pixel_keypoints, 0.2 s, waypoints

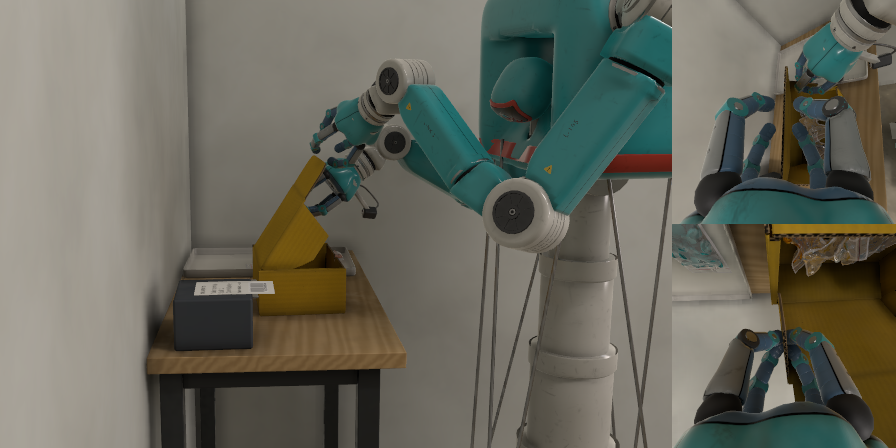R -69 -27 1484, -79 59 -13, -24 -50 -83, 4, tips 0 -8 122, 7 0 123, 0 9 121, -7 0 122. L -12 -131 1373, -55 40 73, 78 -8 63, 33, tips 0 23 123, 23 0 123, 0 -23 123, -23 0 123. Base. Camera 368, 1 -99 -17

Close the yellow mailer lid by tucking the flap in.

R513421501464482499460474502t500508496i474502479m498484490r525502480 L532334500503385499481386501t500500500i498500500m500503500r502500500 B500500500
